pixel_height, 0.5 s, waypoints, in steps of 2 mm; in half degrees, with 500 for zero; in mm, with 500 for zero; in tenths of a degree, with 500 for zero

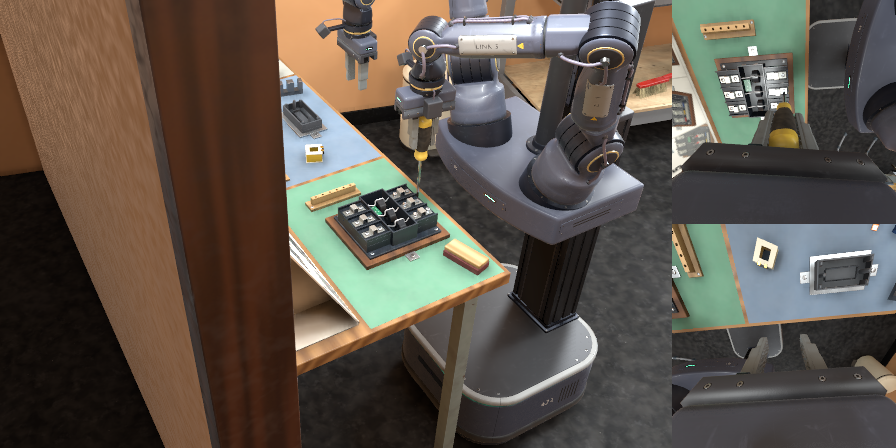R 46 887 1599, 0 100 0, -48 0 88, 45. L 172 846 1273, 1 100 0, 94 0 34, 29. Base. Camera 1915, 0 64 77, 100 0 0

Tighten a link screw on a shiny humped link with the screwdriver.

R355079514 L421138537500429500471
